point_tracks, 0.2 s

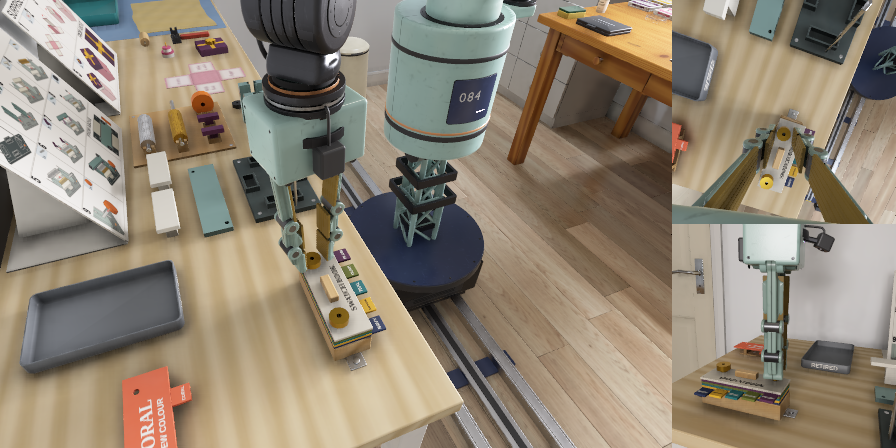R -36 36 640, -1 73 68, 84 -36 40, 33. Camera 552, 1 -74 -68
0: (307.7, 183.0, 0.559)
1: (294.8, 254.5, 0.630)
2: (325.9, 240.8, 0.651)

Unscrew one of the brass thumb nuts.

0: (307.6, 184.2, 0.560)
1: (292.9, 251.3, 0.637)
2: (328.1, 245.7, 0.646)
